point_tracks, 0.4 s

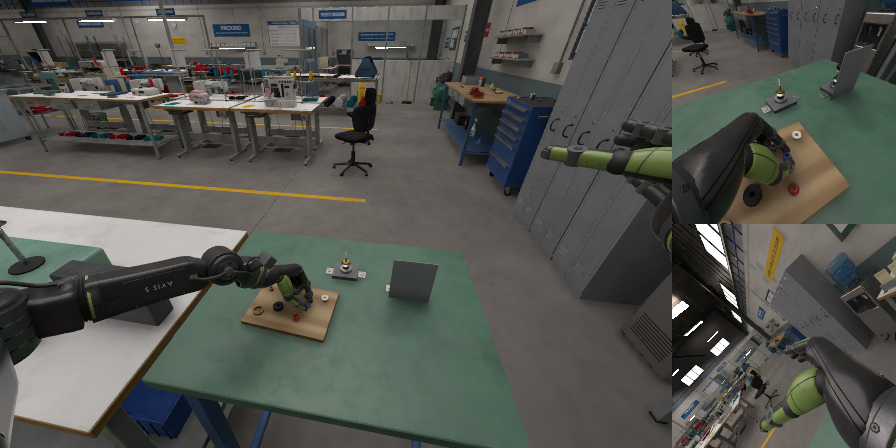R 292 -92 305, -32 -53 78, 94 -27 21, 96, tips 15 -12 123, 21 106 124, 4 106 125, -13 107 122, -28 104 102. L -71 186 649, 50 83 26, -42 49 -77, 2, tips 15 -34 124, 16 -58 125, 6 -44 69, -10 -41 62, -21 -40 56. Base. Camera 537, 0 -84 -54
0: (759.4, 186.7, 0.211)
1: (554.5, 152.3, 0.293)
2: (631.1, 131.2, 0.317)
3: (0.015, -0.012, 0.123)
4: (0.021, 0.106, 0.124)
5: (0.004, 0.106, 0.125)
6: (-0.013, 0.107, 0.122)
7: (-0.028, 0.104, 0.102)
10: (277.8, 261.1, 0.618)
11: (303.1, 304.1, 0.641)
12: (307.6, 297.7, 0.657)
13: (0.015, -0.034, 0.124)
14: (0.016, -0.058, 0.125)
15: (0.006, -0.044, 0.069)
16: (-0.010, -0.041, 0.062)
17: (-0.021, -0.040, 0.056)
base: (0.000, 0.000, 0.000)

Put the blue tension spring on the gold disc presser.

0: (759.2, 186.7, 0.211)
1: (554.4, 152.3, 0.293)
2: (631.0, 131.2, 0.317)
10: (277.3, 258.1, 0.613)
11: (303.0, 301.2, 0.636)
12: (307.2, 295.3, 0.652)
13: (0.015, -0.037, 0.123)
14: (0.016, -0.055, 0.125)
16: (-0.010, -0.041, 0.061)
17: (-0.021, -0.040, 0.055)
